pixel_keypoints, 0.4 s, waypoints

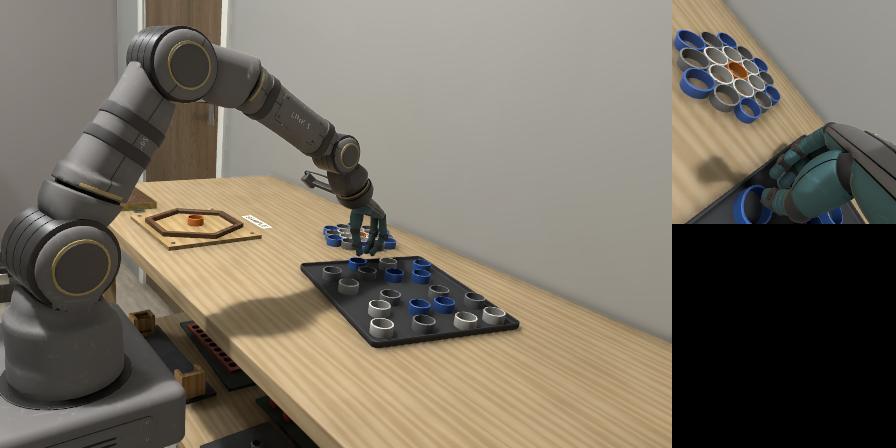R 54 47 1038, -10 95 28, 76 -11 64, 11, tips 13 28 104, 18 51 105, 3 52 105. Base. Camera 374, 10 -95 -28

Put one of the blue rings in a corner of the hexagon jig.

R534455504521549506531546502t500504500i500496500m500496500 B500500500
